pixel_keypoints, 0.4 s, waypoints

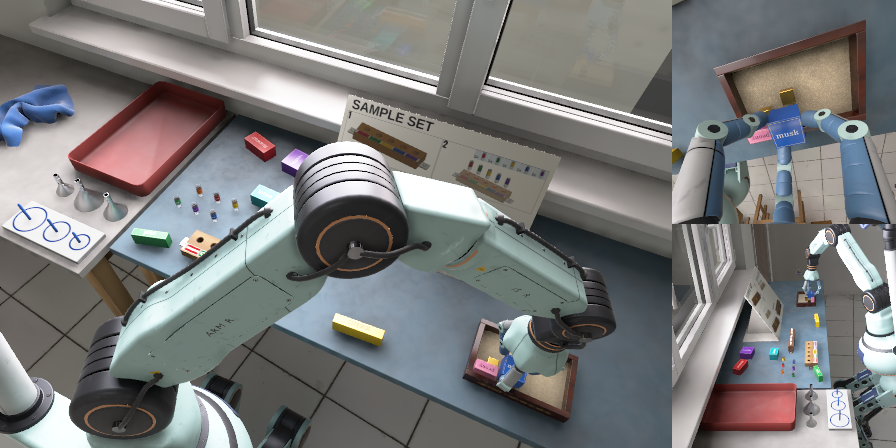R 308 244 791, 0 56 83, 33 78 -53, 43, tips 0 -29 147, 26 15 146, -26 15 147. Base. Camera 830, 2 -62 -78

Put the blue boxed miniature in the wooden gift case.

R701675503668692498683731508t500504499i494497498m505497498
